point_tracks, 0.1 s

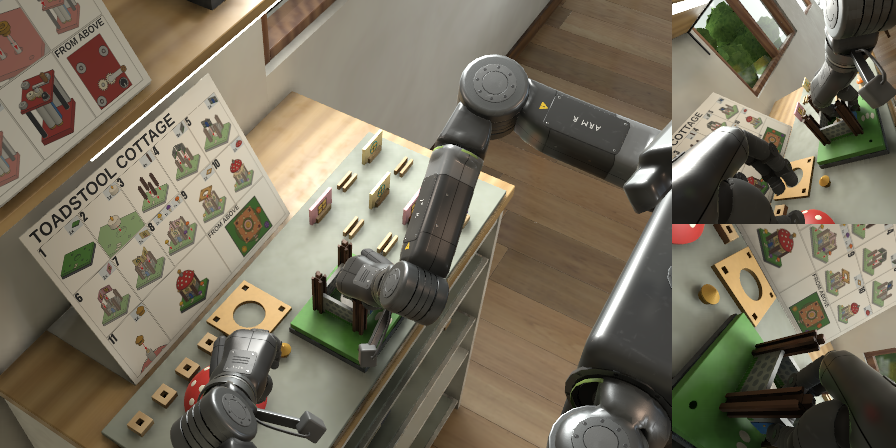R 54 118 1317, 24 31 92, -83 -44 35, 2, tips 15 38 125, 24 55 126, 6 56 126, -10 42 58, -22 42 52. L -94 200 1111, 4 39 92, -12 92 -38, 21, tips 15 -29 125, 24 -65 126, 7 -65 125, -10 -40 66, -22 -39 60. Base. Camera 2014, 0 -65 -76
0: (353.1, 279.3, 1.206)
1: (375.5, 301.1, 1.313)
2: (363.8, 294.7, 1.321)
3: (0.015, 0.038, 0.125)
4: (0.024, 0.055, 0.126)
5: (0.006, 0.056, 0.126)
6: (-0.010, 0.042, 0.058)
7: (-0.022, 0.042, 0.052)
10: (252.1, 351.9, 1.000)
11: (261.7, 389.6, 1.103)
12: (266.6, 358.9, 1.118)
13: (0.015, -0.029, 0.125)
14: (0.024, -0.065, 0.126)
15: (0.007, -0.065, 0.125)
16: (-0.010, -0.040, 0.066)
17: (-0.022, -0.039, 0.060)
base: (0.000, 0.000, 0.000)

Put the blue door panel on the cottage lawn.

0: (353.6, 283.6, 1.214)
1: (375.2, 304.8, 1.321)
2: (364.5, 298.8, 1.328)
3: (0.017, 0.049, 0.122)
4: (0.023, 0.050, 0.124)
5: (0.006, 0.051, 0.123)
10: (252.2, 351.9, 1.000)
11: (261.8, 389.6, 1.103)
12: (266.6, 358.9, 1.118)
14: (0.024, -0.064, 0.126)
16: (-0.010, -0.041, 0.065)
17: (-0.021, -0.039, 0.059)
